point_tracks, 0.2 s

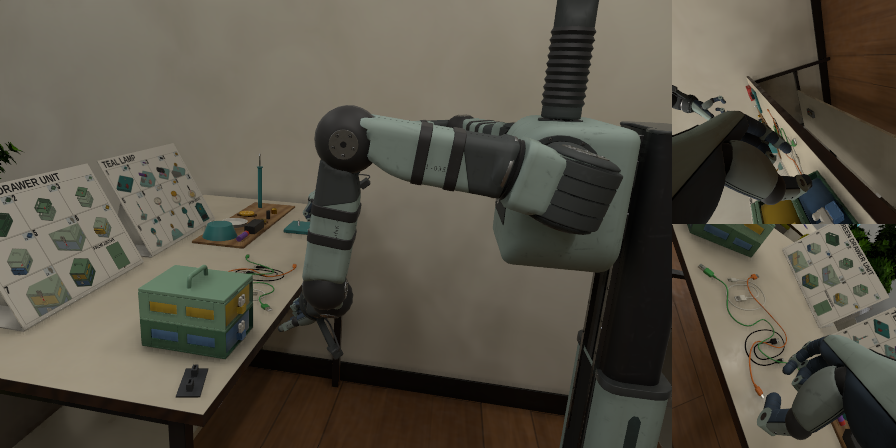R -40 -1 1407, -4 96 28, -97 3 -24, 15, tips 14 20 91, 14 59 91, 5 37 62, -8 34 56. L -90 192 1030, -74 48 47, -41 22 -88, 18, tips 13 -18 105, 13 -61 105, 5 -37 63, -9 -34 55. Base. Camera 1323, 4 -96 -27
0: (321.2, 178.1, 1.374)
1: (326.1, 222.5, 1.411)
2: (313.2, 222.9, 1.403)
3: (0.014, 0.020, 0.091)
4: (0.014, 0.059, 0.091)
5: (0.005, 0.037, 0.062)
6: (-0.008, 0.034, 0.056)
10: (334.2, 295.9, 0.974)
11: (283.5, 325.7, 1.013)
12: (293.3, 318.1, 1.047)
13: (0.013, -0.018, 0.105)
14: (0.013, -0.061, 0.105)
15: (0.005, -0.037, 0.063)
16: (-0.009, -0.034, 0.055)
base: (0.000, 0.000, 0.000)

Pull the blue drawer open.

0: (320.9, 178.1, 1.373)
1: (325.9, 222.5, 1.411)
2: (313.0, 222.9, 1.402)
3: (0.014, 0.021, 0.090)
4: (0.014, 0.059, 0.092)
5: (0.005, 0.037, 0.063)
6: (-0.008, 0.034, 0.055)
10: (334.0, 296.2, 0.973)
11: (283.3, 326.1, 1.012)
12: (293.0, 318.4, 1.046)
15: (0.005, -0.037, 0.062)
16: (-0.009, -0.034, 0.054)
base: (0.010, -0.044, 0.104)
